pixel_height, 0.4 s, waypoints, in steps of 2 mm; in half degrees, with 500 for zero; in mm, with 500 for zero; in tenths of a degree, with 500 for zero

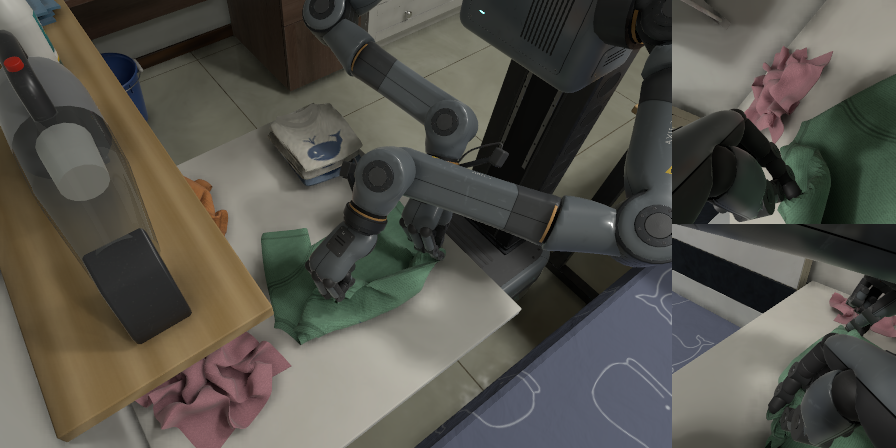R 180 704 435, 28 92 -27, -70 0 -72, 0, tips 9 45 121, 24 49 122, 6 45 64, -14 42 56. L 2 692 356, 13 98 -16, 79 -1 61, 0, tips 9 -51 118, 23 -38 118, 6 -46 63, -14 -42 56. Base. Camera 1496, 0 82 57, 100 0 0

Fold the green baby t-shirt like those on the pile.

R434250392498499497500t509508498i500494497m500499500r500500500 L332287394496504498500t509499501i501495503m500501500r500500501
